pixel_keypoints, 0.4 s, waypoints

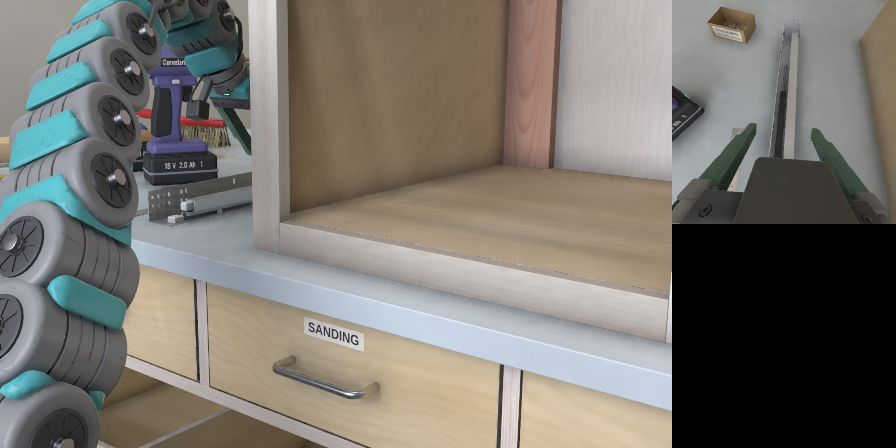R -98 -114 1375, 38 66 65, 79 13 -60, 80. Camera 301, 0 -98 -22

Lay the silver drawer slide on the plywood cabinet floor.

R423352540433430536481440538
